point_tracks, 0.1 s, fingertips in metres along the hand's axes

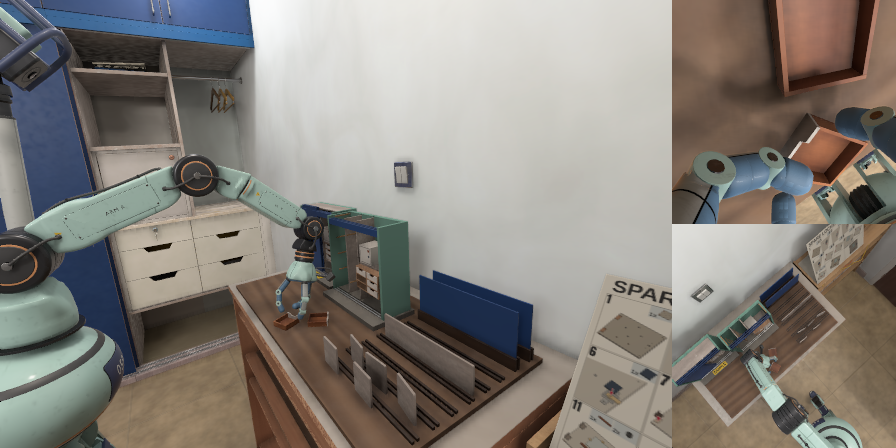R -119 261 928, -14 99 -6, -60 -13 -79, 51, tips 0 10 127, 39 23 147, -39 22 147. Base. Camera 476, -8 -97 -21
0: (301.4, 269.7, 0.935)
1: (303.8, 308.1, 0.956)
2: (287.3, 310.3, 0.900)
3 thumb: (0.000, 0.010, 0.127)
4 index: (0.039, 0.023, 0.147)
5 middle: (-0.039, 0.022, 0.147)
base: (0.000, 0.000, 0.000)

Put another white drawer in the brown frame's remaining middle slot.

0: (302.0, 273.1, 0.937)
1: (304.4, 311.4, 0.958)
2: (288.1, 313.8, 0.902)
3 thumb: (0.000, 0.010, 0.128)
5 middle: (-0.040, 0.023, 0.147)
